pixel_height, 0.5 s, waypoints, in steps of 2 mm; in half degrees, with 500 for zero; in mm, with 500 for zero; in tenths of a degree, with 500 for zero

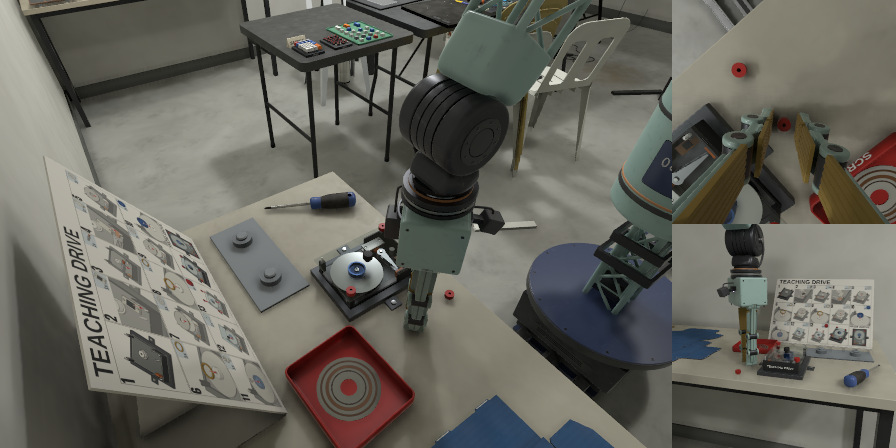R 117 553 385, 0 100 0, -22 0 -98, 28. Base. Camera 1360, -2 68 73, 100 3 0

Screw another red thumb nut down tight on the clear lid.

R415309404500500500480 B500500500
